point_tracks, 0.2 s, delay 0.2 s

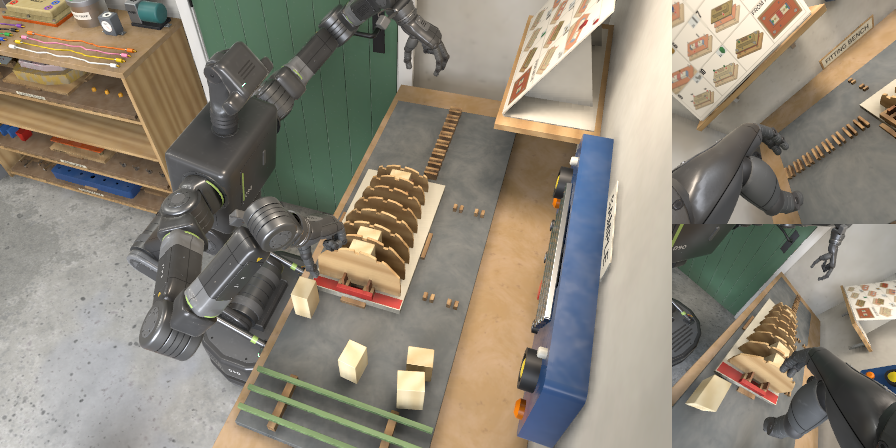R -22 65 1065, 26 71 65, 47 -68 56, 67, tips 15 5 125, 24 88 126, 7 88 125, -10 40 66, -22 39 60. L 237 -424 1424, 7 62 78, -93 -25 28, 62, tips 15 -8 124, 24 -85 126, 7 -85 126, -10 -40 66, -21 -39 59. Base. Camera 1071, -8 -64 -76
0: (306.7, 212.2, 0.987)
1: (313.5, 271.1, 1.041)
2: (334.5, 240.2, 1.090)
3: (0.015, 0.005, 0.125)
4: (0.024, 0.088, 0.126)
5: (0.007, 0.088, 0.125)
6: (-0.010, 0.040, 0.066)
7: (-0.022, 0.039, 0.060)
10: (425.2, 25.8, 1.330)
11: (407.9, 63.6, 1.435)
12: (437.3, 68.6, 1.412)
13: (0.015, -0.008, 0.124)
14: (0.024, -0.085, 0.126)
15: (0.007, -0.085, 0.126)
16: (-0.010, -0.040, 0.066)
17: (-0.021, -0.039, 0.059)
base: (0.000, 0.000, 0.000)

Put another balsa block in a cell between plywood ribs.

0: (290.9, 213.0, 0.977)
1: (291.6, 269.4, 1.041)
2: (310.0, 237.1, 1.092)
4: (0.024, 0.088, 0.125)
7: (-0.021, 0.039, 0.060)
10: (425.3, 25.9, 1.329)
11: (407.9, 63.7, 1.435)
12: (437.5, 68.7, 1.412)
16: (-0.010, -0.040, 0.065)
